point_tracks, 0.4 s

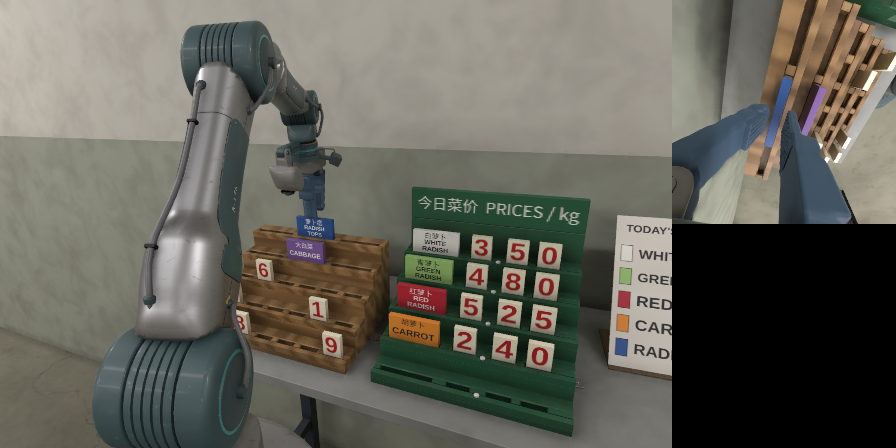R -59 -29 1056, 9 91 40, -43 40 -81, 20. Base. Camera 593, -6 -94 -35
0: (305.3, 163.5, 1.008)
1: (314.7, 208.1, 1.072)
2: (306.9, 214.3, 1.040)
base: (0.000, 0.000, 0.000)

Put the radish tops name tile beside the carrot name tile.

0: (307.0, 176.8, 1.022)
1: (316.2, 220.1, 1.086)
2: (308.5, 226.5, 1.054)
